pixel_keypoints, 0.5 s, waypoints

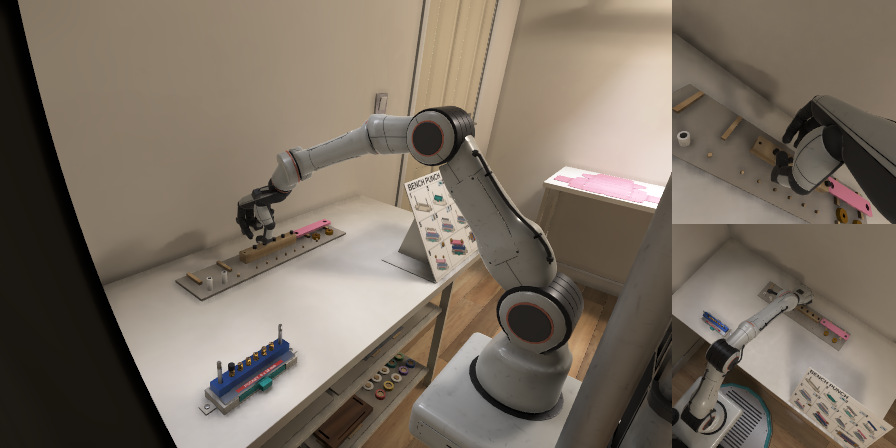R -239 50 1182, -6 91 41, -76 -31 57, 7, tips 25 46 155, 25 87 157, 9 62 105, -14 57 94, -30 55 85. Base. Camera 1406, 7 -91 -41

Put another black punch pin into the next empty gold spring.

R419478508423536505415529509t500500500i500499500m500500500r500500499l500500500 B500500500
